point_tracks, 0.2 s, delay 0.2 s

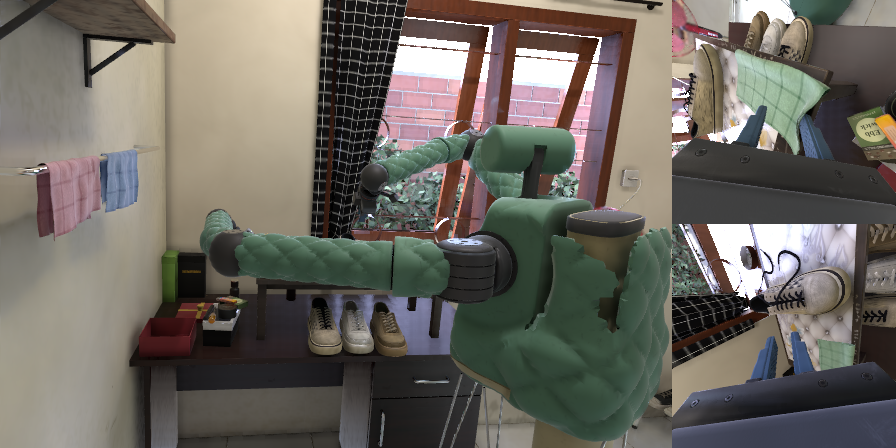R 90 -30 1646, -15 56 81, 7 83 -56, 20. L -267 139 1664, 66 71 25, -74 68 2, 48. Base. Camera 1457, 6 -98 -19
0: (367.6, 193.6, 1.549)
1: (360.0, 209.8, 1.658)
2: (361.1, 219.3, 1.635)
10: (235.9, 238.4, 1.635)
11: (252.9, 268.6, 1.665)
12: (266.9, 255.7, 1.664)
base: (0.000, 0.000, 0.000)

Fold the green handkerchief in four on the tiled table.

0: (367.7, 193.6, 1.549)
1: (360.0, 209.8, 1.658)
2: (361.1, 219.2, 1.635)
10: (233.0, 241.4, 1.635)
11: (255.0, 267.0, 1.664)
12: (259.2, 263.2, 1.664)
